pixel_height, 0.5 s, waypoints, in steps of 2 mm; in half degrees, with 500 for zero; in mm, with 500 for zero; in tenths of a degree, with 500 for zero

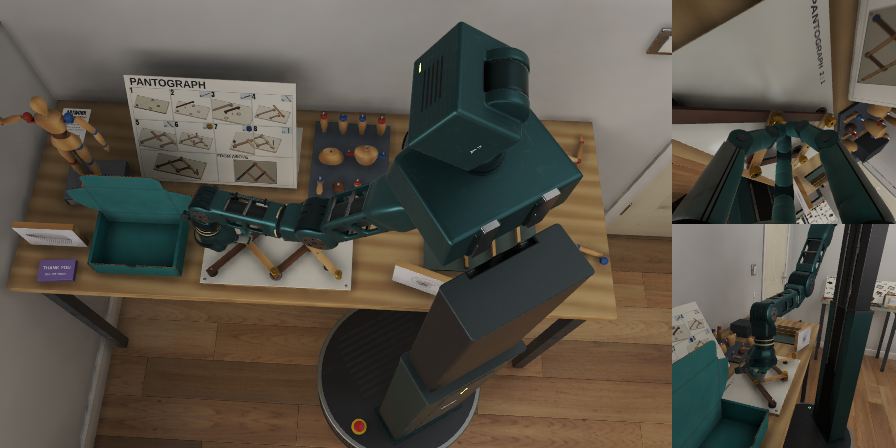R -237 1461 614, 42 87 26, 74 -49 45, 0, tips 0 -5 152, 8 4 154, -7 4 154. Base. Camera 2328, 0 92 40, 100 0 0

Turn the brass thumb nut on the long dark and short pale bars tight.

R243234434495495508500t500502498i492495494m509495494 B500500500
